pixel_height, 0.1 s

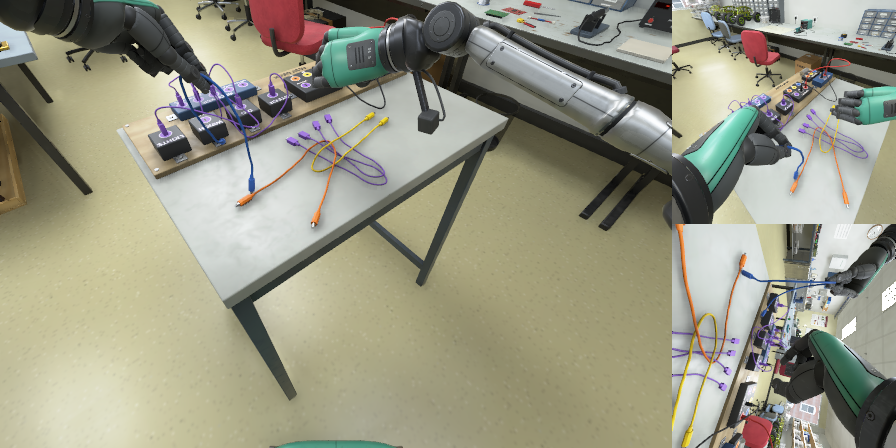R -6 247 530, -25 56 79, -96 -5 -26, 13, tips 15 27 124, 15 68 126, 7 44 74, -10 40 66, -21 39 60. L -181 188 411, 55 83 10, 16 2 -99, 0, tips 11 -42 125, 17 -49 125, 6 -45 63, -10 -43 56, -22 -42 51. Base. Head 0 40. Camera 402, 0 77 64, 100 0 0

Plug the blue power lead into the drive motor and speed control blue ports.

R332081154500500500501t500500500i500500500m500500500r500499500l500500500 L206103191499509500500t506479492i503518492m500500500r500500500l500500500 B500500500 E501500
